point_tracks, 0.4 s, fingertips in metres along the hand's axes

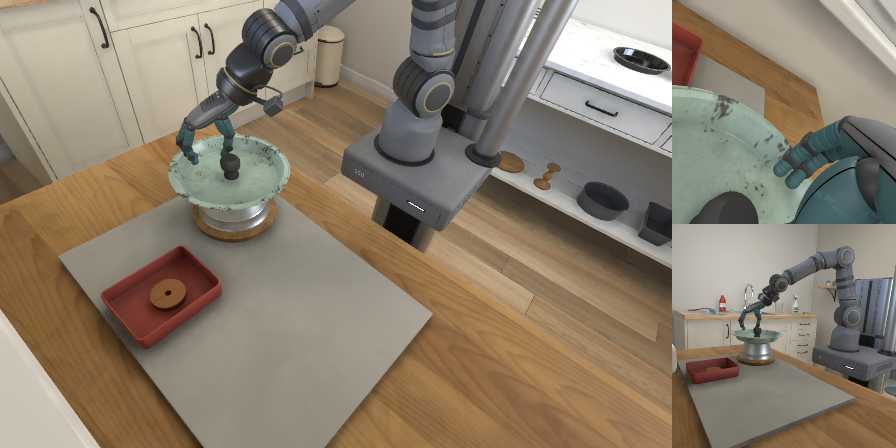R -216 -119 639, -12 68 73, -94 15 -29, 37, tips 8 18 104, 17 68 106, 3 68 105. Base. Camera 555, 12 -67 -73
0: (200.5, 89.5, 0.552)
1: (227.5, 152.9, 0.647)
2: (193.4, 156.0, 0.631)
3 thumb: (0.008, 0.018, 0.104)
4 index: (0.017, 0.068, 0.106)
5 middle: (0.003, 0.068, 0.105)
base: (0.000, 0.000, 0.000)

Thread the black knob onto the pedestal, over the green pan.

0: (209.3, 98.4, 0.540)
1: (239.8, 161.1, 0.638)
2: (196.5, 165.5, 0.617)
3 thumb: (0.011, 0.004, 0.104)
5 middle: (0.003, 0.068, 0.106)
